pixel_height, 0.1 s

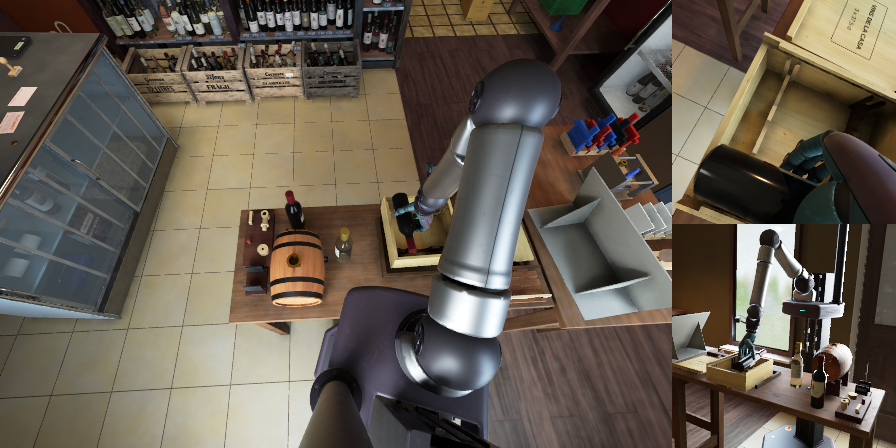R 233 826 432, -55 81 21, 83 56 -1, 48, tips 14 16 124, 21 80 126, 4 79 125, -12 79 121, -28 79 109. Base. Camera 940, 0 90 43, 100 0 0

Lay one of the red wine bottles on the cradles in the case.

R402217086501500500485t499539487i499477495m500488497r501495499l501496500 B500500500
